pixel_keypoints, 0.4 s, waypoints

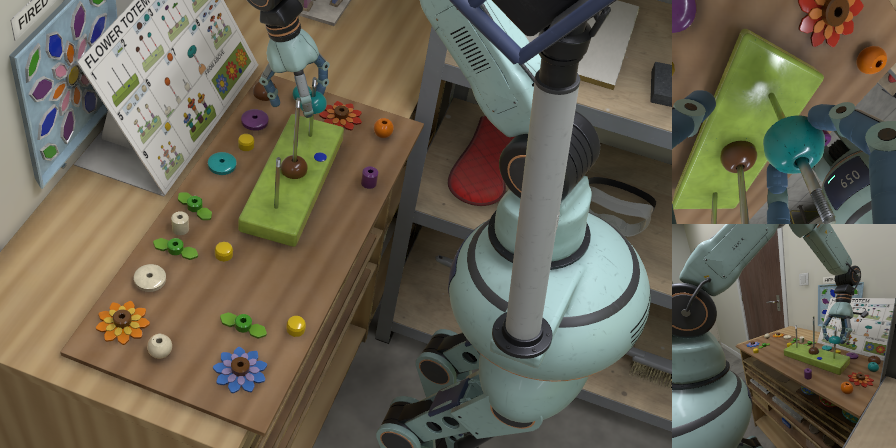R -53 -230 1869, 24 72 66, 93 3 -37, 71, tips 0 -65 145, 31 12 146, -30 10 146. Base. Camera 1378, 8 -67 -74

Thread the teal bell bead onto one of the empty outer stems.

R446275527452352523487348524t500500500i490498498m510499497 B500500500
